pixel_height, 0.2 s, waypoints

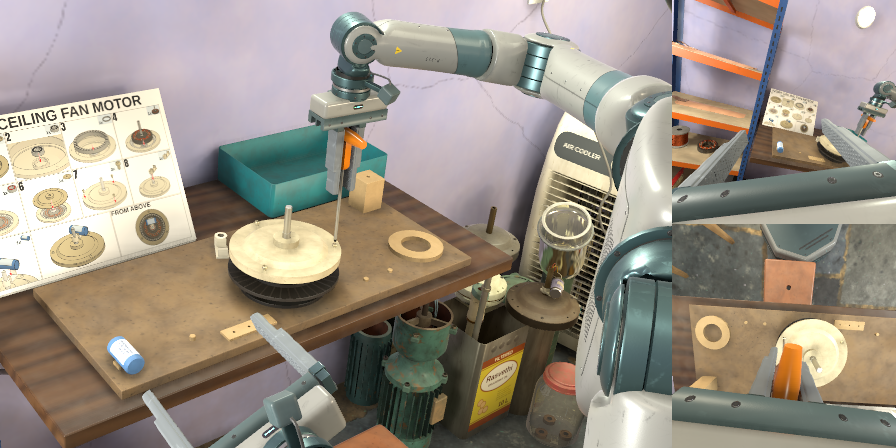R 78 699 1405, 0 100 0, -82 0 -57, 23. L -74 613 774, -54 8 84, 74 -43 51, 128. Base. Camera 920, 5 48 87, 100 -10 0

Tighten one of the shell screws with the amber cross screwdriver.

R340183221500499500487 L209364307500500500500
